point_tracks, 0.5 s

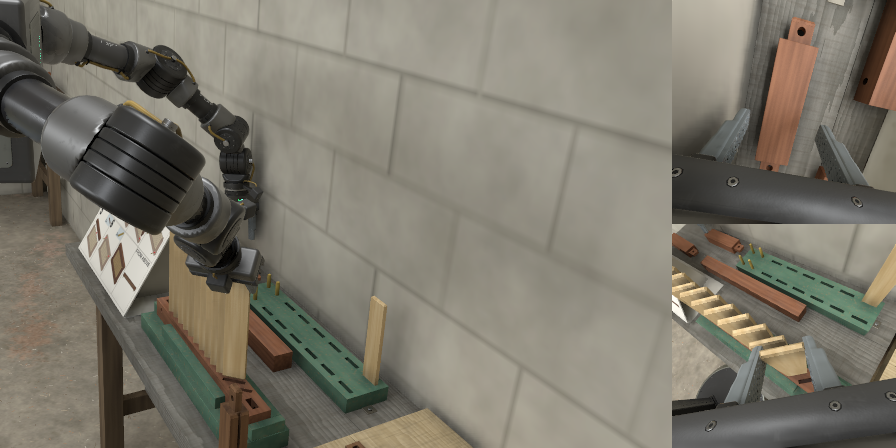R -167 102 1142, 8 43 90, 97 16 -16, 41. L -268 35 1816, -1 98 21, -84 11 -54, 72. Base. Camera 790, 10 -93 -35
0: (220.8, 255.6, 1.034)
1: (220.5, 279.3, 1.147)
2: (254.2, 285.4, 1.137)
10: (235.7, 192.5, 1.790)
11: (221.1, 238.0, 1.791)
12: (252.0, 234.0, 1.840)
base: (0.000, 0.000, 0.000)

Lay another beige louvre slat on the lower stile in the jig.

0: (220.3, 260.4, 1.037)
1: (223.0, 284.0, 1.150)
2: (250.5, 289.1, 1.142)
10: (235.7, 192.6, 1.790)
11: (221.0, 238.1, 1.791)
12: (252.0, 234.0, 1.840)
